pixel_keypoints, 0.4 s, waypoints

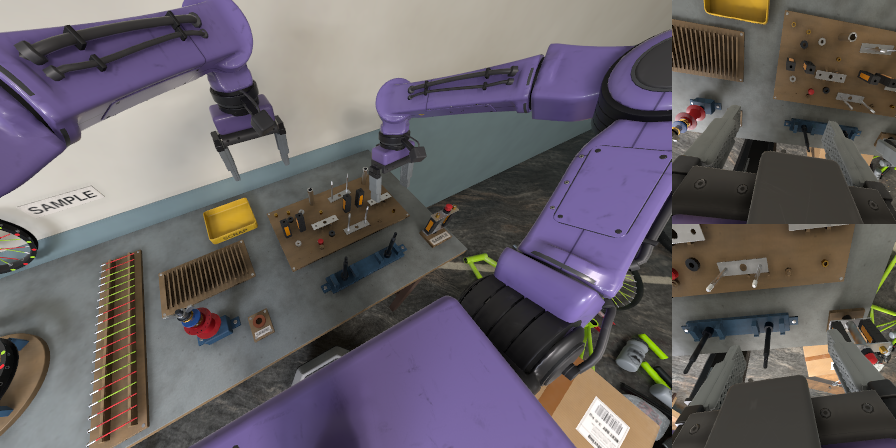R 147 -94 603, 11 74 66, 83 -43 35, 94. L -157 -123 465, 0 58 82, 89 -37 26, 94. Base. Head -27 55. Camera 620, 0 -58 -82

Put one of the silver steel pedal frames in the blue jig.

R554356461528429503563408489 L404324500 B500500500
